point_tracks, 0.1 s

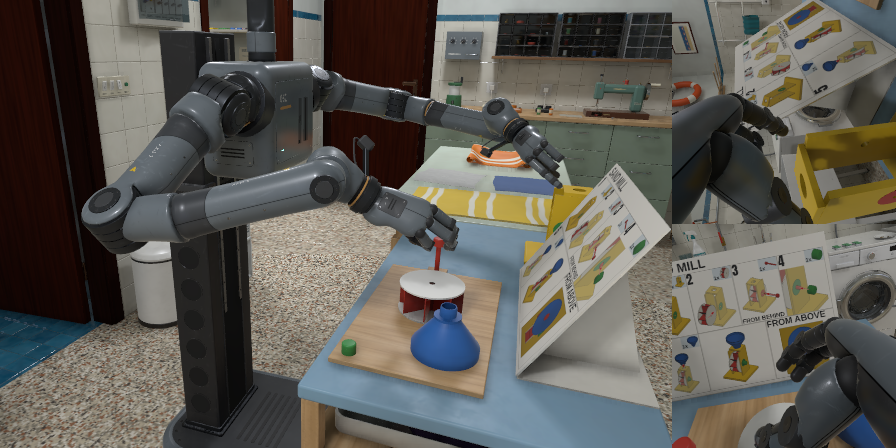R 167 18 880, 50 49 71, 73 20 -65, 58, tips 17 9 124, 27 84 125, 6 84 125, -13 40 66. L 514 -110 1160, 73 67 -8, 29 -21 93, 64, tips 17 9 123, 28 -100 125, 6 -44 75, -13 -40 67. Base. Camera 469, 2 -94 -33
0: (402.4, 197.0, 0.794)
1: (411.5, 228.5, 0.905)
2: (449.4, 238.1, 0.854)
3: (0.017, 0.009, 0.124)
4: (0.027, 0.084, 0.125)
5: (0.006, 0.084, 0.125)
6: (-0.013, 0.040, 0.066)
10: (517.0, 141.2, 1.169)
11: (554.1, 173.3, 1.200)
12: (558.8, 177.7, 1.121)
13: (0.017, 0.009, 0.123)
14: (0.028, -0.100, 0.125)
15: (0.006, -0.044, 0.075)
16: (-0.013, -0.040, 0.067)
base: (0.000, 0.000, 0.000)

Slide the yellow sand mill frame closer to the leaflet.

0: (402.7, 197.3, 0.794)
1: (411.6, 228.6, 0.905)
2: (449.8, 238.3, 0.854)
6: (-0.013, 0.040, 0.067)
10: (522.5, 146.9, 1.167)
11: (559.7, 179.3, 1.195)
12: (564.2, 183.9, 1.118)
13: (0.017, 0.008, 0.124)
14: (0.029, -0.100, 0.125)
15: (0.006, -0.043, 0.075)
16: (-0.013, -0.040, 0.066)
